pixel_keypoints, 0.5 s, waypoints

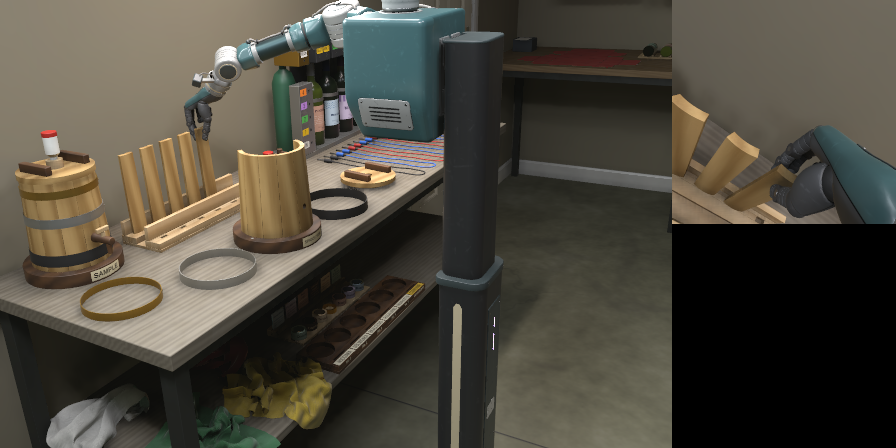R -370 -243 1914, 3 93 37, -86 -17 49, 7, tips 15 33 125, 24 55 126, 6 55 125, -10 41 59, -21 40 53. Base. Camera 676, -4 -93 -37

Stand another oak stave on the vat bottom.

R359281493366348494361347492t501516495i498491497m500495497r500502497l500501498 B500500500
